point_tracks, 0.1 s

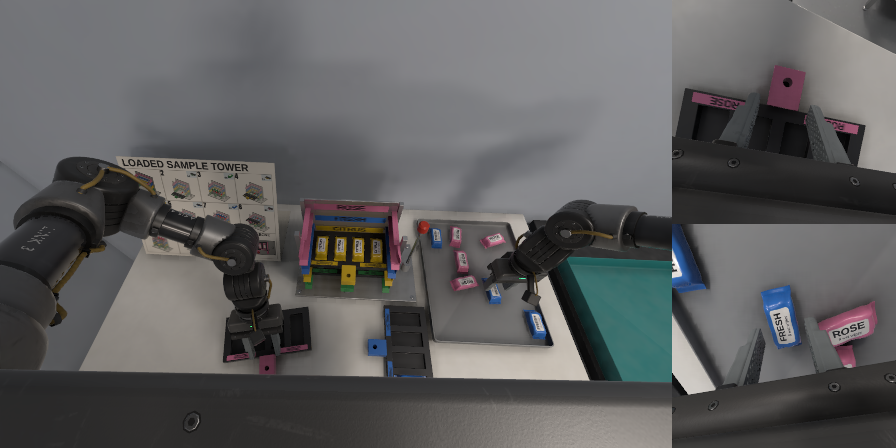R 439 168 759, -1 56 83, -100 1 -2, 43. L -170 304 667, 7 90 44, -99 12 -7, 50. Base. Head 1 56. Camera 771, 0 -56 -83
0: (520.8, 265.4, 0.659)
1: (507.7, 284.4, 0.759)
2: (484.7, 284.8, 0.758)
10: (253.6, 312.1, 0.614)
11: (249.0, 352.1, 0.665)
12: (278.4, 347.7, 0.670)
base: (0.000, 0.000, 0.000)
head: (0.017, 0.976)

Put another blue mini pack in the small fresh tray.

0: (519.4, 266.4, 0.665)
1: (506.6, 285.2, 0.764)
2: (483.8, 285.6, 0.763)
10: (253.6, 311.9, 0.615)
11: (249.0, 351.9, 0.665)
12: (278.4, 347.5, 0.670)
